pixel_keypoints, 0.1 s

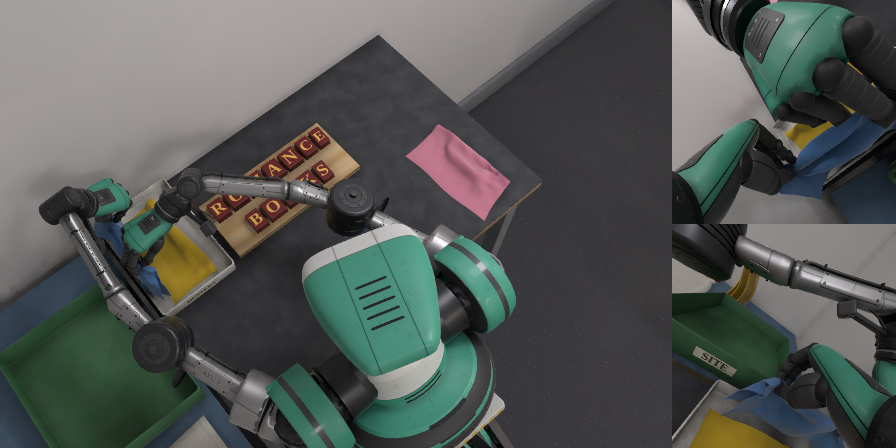R -415 89 1531, -27 64 72, -73 35 -59, 0, tips 16 44 124, 23 61 124, 6 55 126, -10 43 56, -22 42 51. L -493 -18 1583, -29 28 91, -78 49 -40, 0, tips 15 -34 124, 25 -46 124, 3 -44 123, -10 -43 56, -22 -42 51. Base. Camera 1520, -4 -44 -90

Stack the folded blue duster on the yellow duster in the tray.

R314507506313558505304563505t501518492i500495498m499489495r500500500l501499500 L282463506276491505284485505t502481493i495508497m502505497r500500500l501501501 B500500500
